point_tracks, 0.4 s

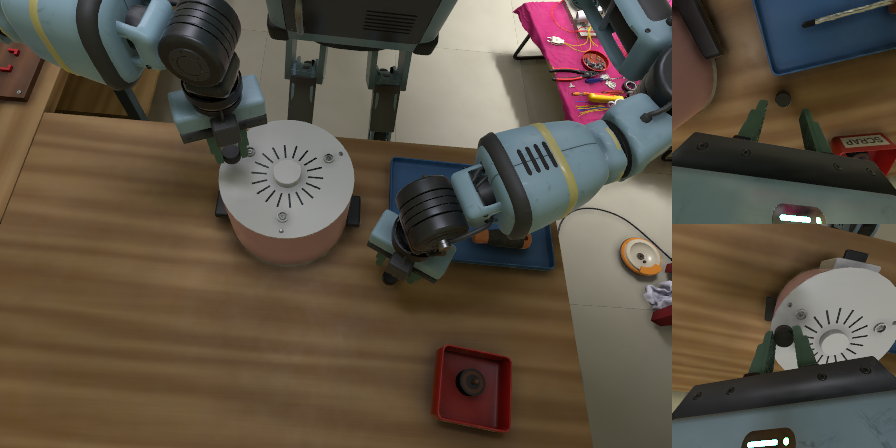R -156 -108 645, -7 40 91, 94 -28 20, 25. L 99 70 705, -6 39 92, 86 49 -15, 46. Base. Camera 730, 7 -40 -92
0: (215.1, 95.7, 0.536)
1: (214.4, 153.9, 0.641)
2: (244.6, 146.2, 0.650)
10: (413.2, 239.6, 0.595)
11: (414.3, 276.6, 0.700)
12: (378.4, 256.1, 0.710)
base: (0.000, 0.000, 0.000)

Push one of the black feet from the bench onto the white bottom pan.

0: (235.1, 88.4, 0.554)
1: (240.2, 143.7, 0.662)
2: (253.2, 140.0, 0.666)
10: (413.2, 239.6, 0.596)
11: (414.3, 276.5, 0.701)
12: (378.3, 256.1, 0.711)
